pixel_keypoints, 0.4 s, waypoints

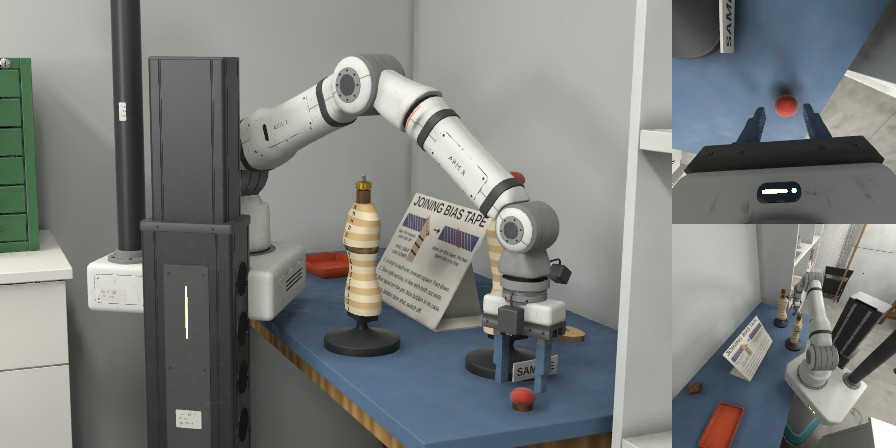R 268 225 1397, -1 99 17, 74 12 -66, 54. Base. Camera 495, 1 -99 -17

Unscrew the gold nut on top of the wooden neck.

R648465522631577527659593516 B500500500
